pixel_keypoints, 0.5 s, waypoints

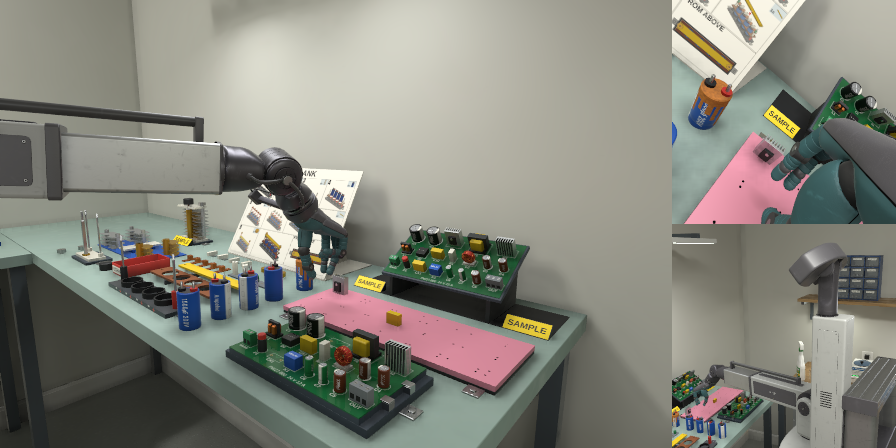R -32 91 832, 0 98 19, 68 -14 72, 25, tips 14 28 122, 24 68 123, 6 68 123, -8 31 78, -18 32 70. Base. Camera 312, 0 -98 -18

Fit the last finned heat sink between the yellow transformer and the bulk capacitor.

R503471584495557581511549583t500500500i500500500m500500500r500500499l500500500 B500500500
